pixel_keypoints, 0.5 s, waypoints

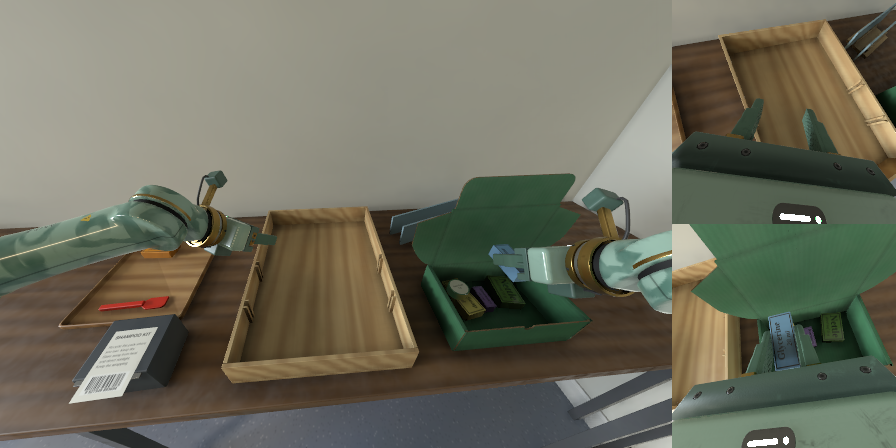R 321 64 412, -5 10 99, 100 -4 5, 29. L -170 25 500, 35 15 92, 88 28 -38, 56. Base. Head 8 37. Camera 506, 0 -80 -60

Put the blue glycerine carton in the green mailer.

R768593575680577554701575553 L378504500436523501411508500 B500500500
